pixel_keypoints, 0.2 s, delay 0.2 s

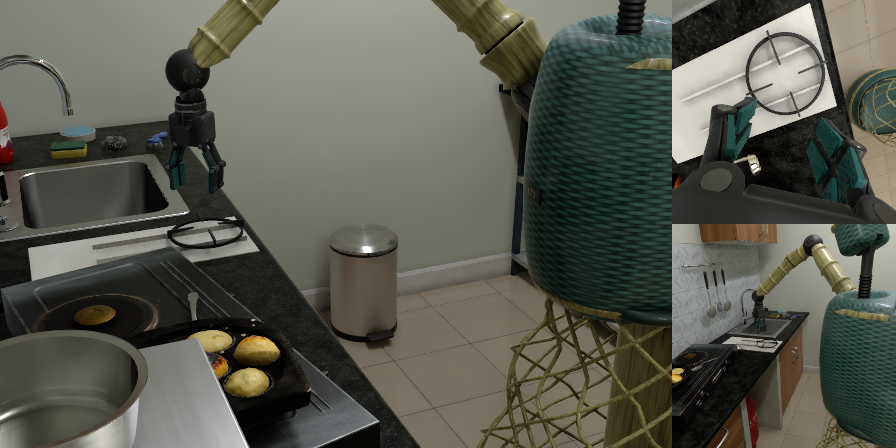R -289 -88 1738, 1 93 38, 95 10 -28, 74. Base. Camera 740, -1 -92 -39

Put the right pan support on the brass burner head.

R366357539353434541389441537 B500500500
